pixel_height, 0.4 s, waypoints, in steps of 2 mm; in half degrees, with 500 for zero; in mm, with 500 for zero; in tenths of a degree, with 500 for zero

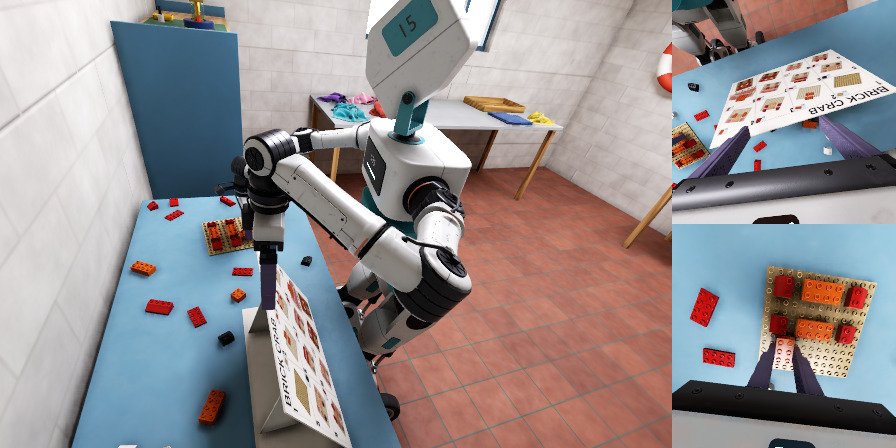R -233 736 927, 1 100 0, -43 0 90, 30. L -75 463 454, 0 100 0, 14 0 -99, 128. Base. Camera 1533, 7 58 81, 99 -12 0

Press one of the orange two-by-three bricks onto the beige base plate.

R246234394500500500470 L269274535500500500500 B500500500
